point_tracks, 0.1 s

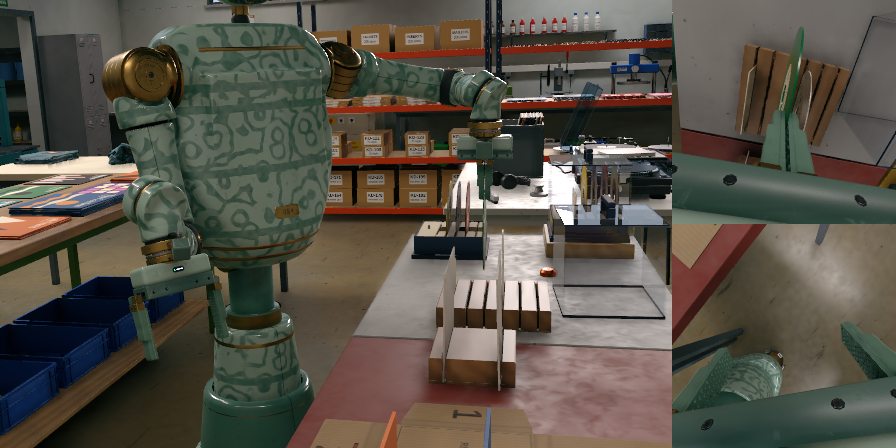R -220 173 1122, 24 97 -2, -74 17 -65, 110. L 312 -64 1587, 4 98 21, 97 1 -23, 1. Base. Camera 524, -4 -98 -21
0: (167.8, 261.2, 1.124)
1: (223.4, 328.3, 1.164)
2: (147.1, 351.9, 1.080)
10: (483.9, 135.3, 1.562)
11: (488.8, 192.5, 1.584)
12: (478.5, 192.4, 1.589)
base: (0.000, 0.000, 0.000)

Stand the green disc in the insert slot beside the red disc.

0: (167.8, 261.0, 1.125)
1: (223.3, 328.1, 1.164)
2: (147.0, 351.7, 1.080)
10: (482.7, 132.0, 1.613)
11: (487.1, 187.4, 1.636)
12: (477.7, 187.4, 1.641)
